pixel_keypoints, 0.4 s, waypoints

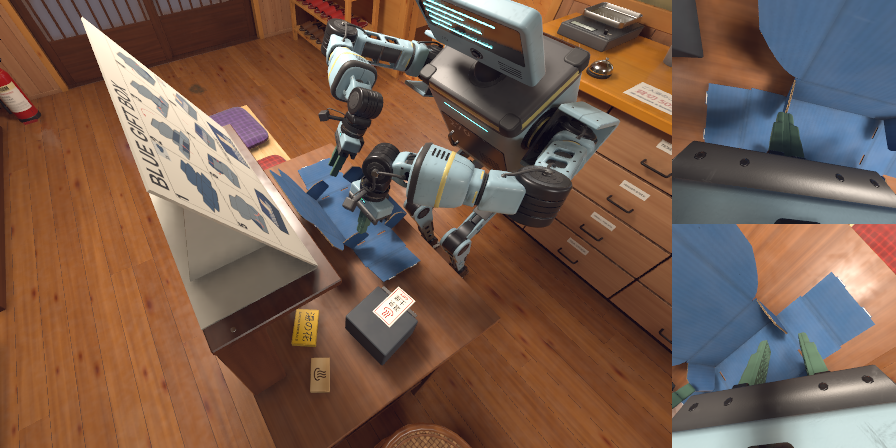R -7 -167 985, -39 69 61, -10 -70 71, 40. L 68 10 874, -15 68 72, -53 -67 52, 0. Base. Camera 784, -1 -61 -79

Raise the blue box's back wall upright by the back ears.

R520354502504410521513403507 L539454520528499524534508520 B500500500
